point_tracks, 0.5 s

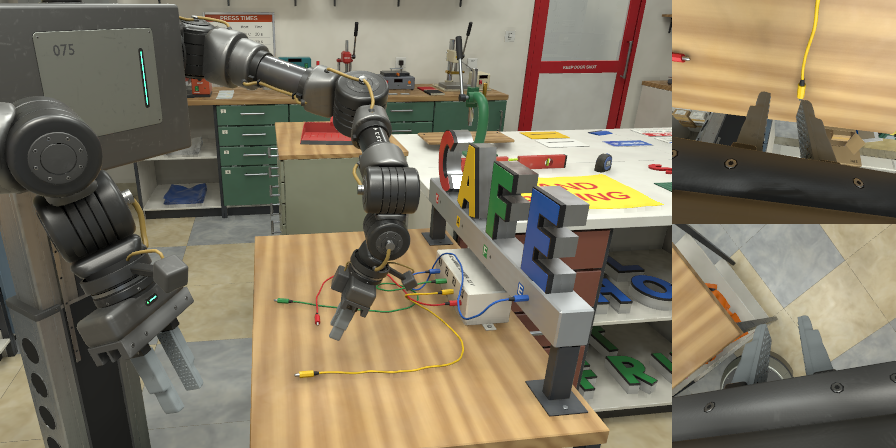R -167 178 577, 38 89 23, -31 36 -88, 28. L 2 187 979, -39 83 40, -5 41 -91, 28. Base. Camera 637, 0 -93 -38
0: (127.2, 292.0, 0.549)
1: (192.0, 374.8, 0.599)
2: (166.6, 403.3, 0.556)
10: (363.3, 273.7, 0.931)
11: (335.6, 333.7, 0.958)
12: (336.9, 318.3, 1.001)
base: (0.000, 0.000, 0.000)

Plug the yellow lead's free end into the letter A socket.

0: (126.8, 291.9, 0.549)
1: (191.7, 374.8, 0.599)
2: (166.3, 403.2, 0.556)
10: (344.6, 292.8, 0.936)
11: (320.2, 356.1, 0.949)
12: (316.9, 340.6, 0.993)
